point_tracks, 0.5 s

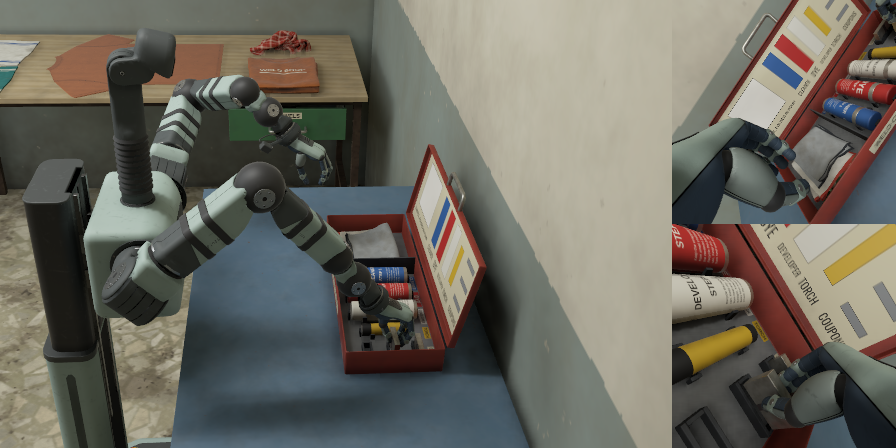R 126 243 1691, 0 87 50, 96 -14 24, 6, tips 13 29 105, 16 48 106, 4 47 105, -11 45 102. L -54 -107 1931, 6 86 51, -99 1 11, 23, tips 13 -21 104, 18 -57 105, 3 -57 105, -11 -57 103. Base. Camera 1132, 3 -86 -52
0: (395.7, 290.3, 1.631)
1: (387.9, 337.5, 1.688)
2: (399.4, 335.3, 1.695)
3: (0.013, 0.029, 0.105)
4: (0.016, 0.048, 0.106)
5: (0.004, 0.047, 0.105)
6: (-0.011, 0.045, 0.102)
10: (308.9, 134.1, 1.870)
11: (304.2, 179.2, 1.933)
12: (321.6, 179.0, 1.929)
13: (0.013, -0.021, 0.104)
14: (0.018, -0.057, 0.105)
15: (0.003, -0.057, 0.105)
16: (-0.011, -0.057, 0.103)
base: (0.000, 0.000, 0.000)

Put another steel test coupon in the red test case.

0: (395.2, 293.1, 1.635)
1: (388.9, 339.8, 1.693)
2: (397.7, 338.2, 1.697)
3: (0.012, 0.054, 0.094)
4: (0.017, 0.027, 0.096)
5: (0.003, 0.043, 0.103)
6: (-0.010, 0.042, 0.101)
10: (308.9, 134.2, 1.870)
11: (304.2, 179.3, 1.933)
12: (321.6, 179.0, 1.928)
13: (0.013, -0.022, 0.104)
16: (-0.011, -0.058, 0.103)
